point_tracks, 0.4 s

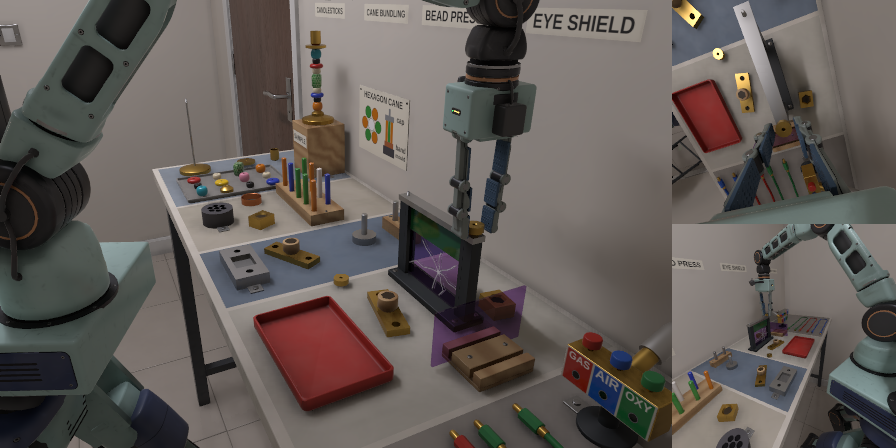R 193 -7 701, 1 91 42, 93 -17 34, 35. Base. Camera 461, -1 -91 -41
0: (484.5, 132.1, 0.651)
1: (457.9, 221.0, 0.692)
2: (491.2, 214.4, 0.710)
base: (0.000, 0.000, 0.000)

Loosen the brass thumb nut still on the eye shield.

0: (484.4, 131.3, 0.651)
1: (461.1, 219.2, 0.695)
2: (487.5, 214.8, 0.707)
